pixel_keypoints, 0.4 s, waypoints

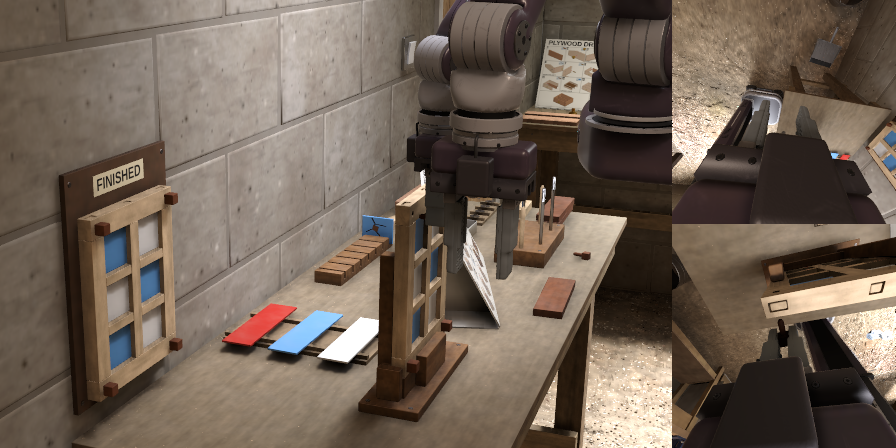R 148 -12 1521, -1 96 27, 37 -25 90, 15. L 145 38 1060, 0 96 28, -93 -11 35, 40. Base. Camera 710, 1 -96 -27

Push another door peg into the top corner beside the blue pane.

R599362502595486507599482498 L647380500613548500670559500 B500501500
